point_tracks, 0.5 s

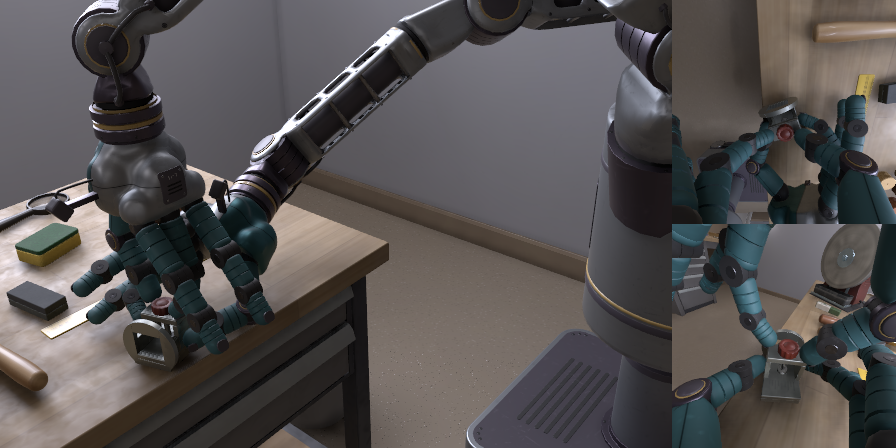R -236 144 997, -41 71 -57, -91 -31 26, 56, tips 0 -44 223, 37 124 232, 0 40 225, -37 124 232. L -236 95 970, 5 88 47, -74 -28 61, 34, tips 0 33 232, 37 -164 207, 0 -30 234, -37 -164 207. Camera 1423, -5 -88 -47
0: (210.1, 261.6, 1.065)
1: (189.9, 334.8, 0.987)
2: (144.1, 316.1, 1.007)
3: (0.000, -0.044, 0.223)
4: (0.037, 0.124, 0.232)
5: (0.000, 0.040, 0.225)
6: (-0.037, 0.124, 0.232)
10: (146.7, 214.2, 0.914)
11: (150.8, 285.7, 0.987)
12: (174.0, 299.1, 0.954)
13: (0.000, 0.033, 0.232)
14: (0.037, -0.164, 0.207)
15: (0.000, -0.030, 0.234)
16: (-0.037, -0.164, 0.207)

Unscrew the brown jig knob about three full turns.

0: (210.1, 262.1, 1.065)
1: (185.4, 333.5, 0.989)
2: (148.6, 318.3, 1.005)
3: (0.000, -0.035, 0.220)
4: (0.037, 0.125, 0.232)
5: (0.000, 0.024, 0.220)
6: (-0.037, 0.125, 0.232)
10: (144.0, 213.2, 0.913)
11: (152.5, 287.1, 0.979)
12: (166.2, 295.4, 0.959)
13: (0.000, 0.024, 0.229)
14: (0.037, -0.156, 0.213)
15: (0.000, -0.018, 0.231)
16: (-0.037, -0.156, 0.213)
